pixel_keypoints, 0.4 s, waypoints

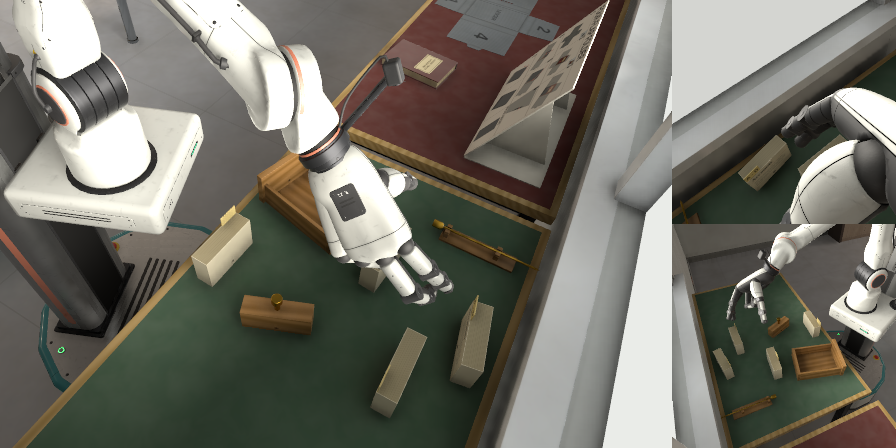R 122 13 687, 55 19 81, 18 92 -34, 136, tips 21 -15 176, 34 148 177, 9 148 178, -14 57 94, -30 55 85. Base. Camera 1567, 7 -61 -79

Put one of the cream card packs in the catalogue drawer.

R621505511626491526628640501t500500501m500500500r500500500l500500500 B500500500
